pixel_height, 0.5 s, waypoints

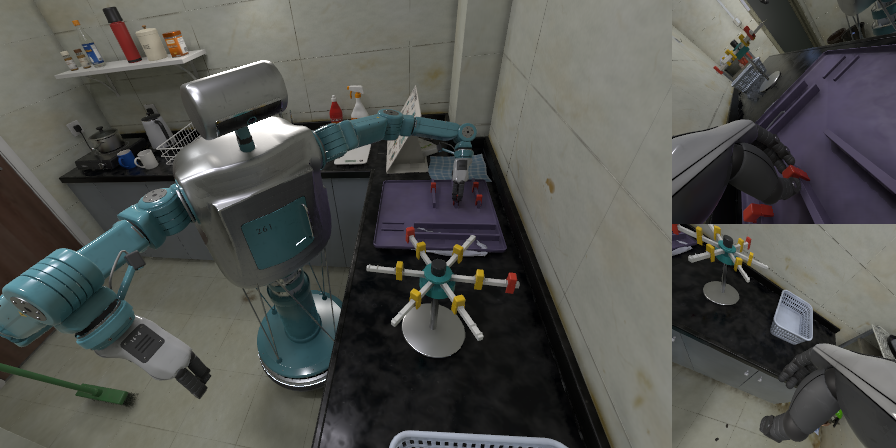R -310 454 235, -21 97 15, 86 26 -44, 52, tips 15 14 124, 21 80 125, 4 80 125. L 359 712 977, 1 100 -2, 23 2 97, 16, tips 15 -32 124, 24 -63 125, 6 -62 125. Base. Camera 766, -9 62 78, 99 14 0

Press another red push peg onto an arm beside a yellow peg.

R182370312500500500501t500500500i500500500m500500500 L456194053500500500484t500493498i499503499m500503499 B500500500
